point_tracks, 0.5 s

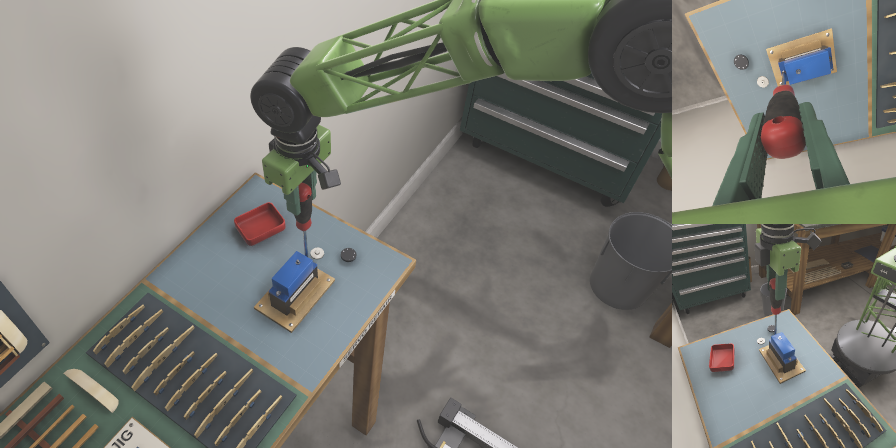R -57 -34 1039, 1 62 79, -59 64 -49, 31. Base. Camera 1886, -1 -62 -79
0: (296.5, 152.2, 0.944)
1: (310.1, 193.7, 1.051)
2: (291.3, 212.5, 1.026)
base: (0.000, 0.000, 0.000)

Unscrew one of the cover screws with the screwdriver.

0: (296.6, 151.0, 0.943)
1: (306.0, 199.7, 1.040)
2: (295.6, 204.6, 1.034)
